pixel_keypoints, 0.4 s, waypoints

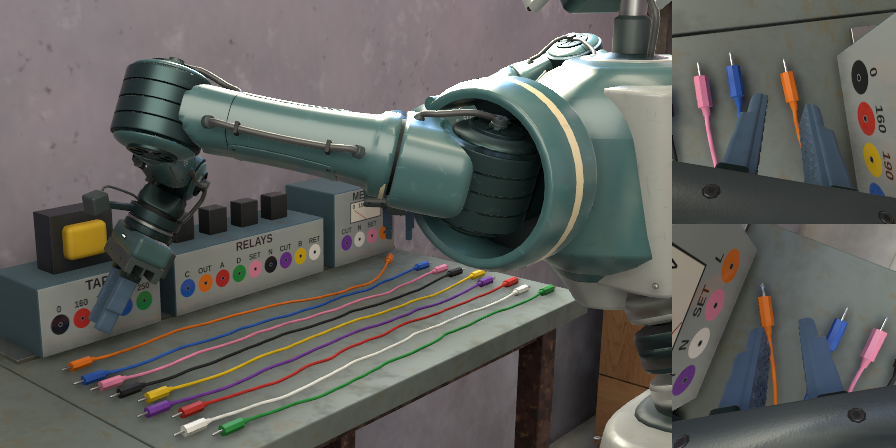R 108 12 1614, 6 73 68, 99 5 -13, 23. L -296 119 1195, -45 89 -1, -44 -22 87, 25. Base. Camera 1253, 0 -97 -24

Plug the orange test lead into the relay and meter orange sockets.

R556460518540536516564536520 L296557507250674506258691506 B500500500
